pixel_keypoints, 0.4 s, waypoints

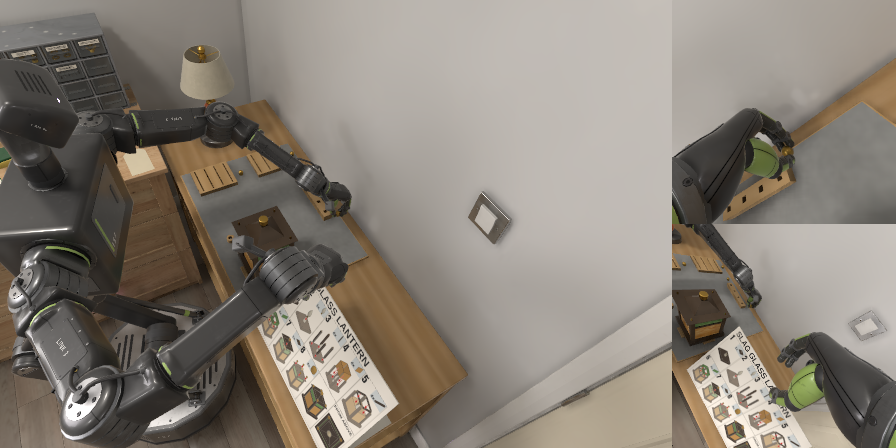R -43 116 795, -8 61 79, 51 -66 56, 41, tips 15 19 124, 24 75 126, 6 75 125, -10 41 66, -22 39 59. L 7 -38 1370, -7 61 79, -88 33 -33, 9, tips 15 -33 125, 24 -56 125, 6 -58 125, -9 -40 61, -20 -38 55. Base. Camera 1130, 8 -62 -78

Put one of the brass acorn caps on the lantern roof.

R480536499468607498486569502t500500500i500501500r500500500l501500499 L494436371488478383494477377t501486496i498507497m500506497r500500500l500500500 B500500500
